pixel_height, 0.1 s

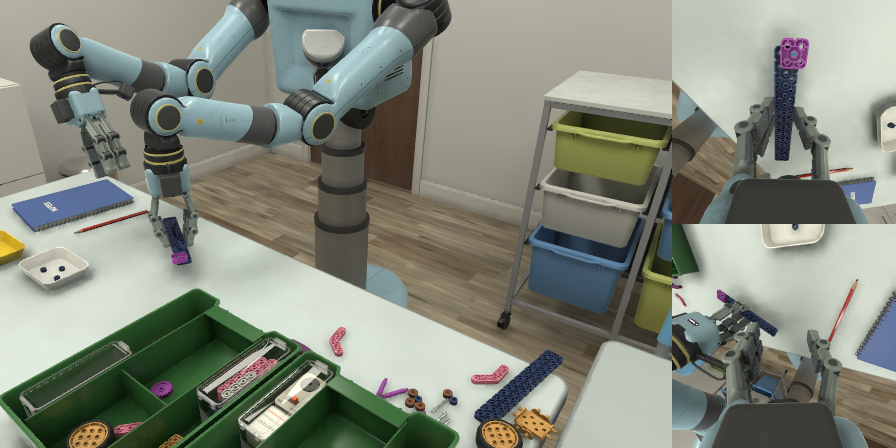R -419 364 908, 33 91 -27, -71 42 57, 60. L -282 461 822, 0 100 -1, -91 0 -40, 25. Camera 503, 0 46 89, 100 -1 0

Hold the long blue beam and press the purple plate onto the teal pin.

R108170139 L176234050500500500475
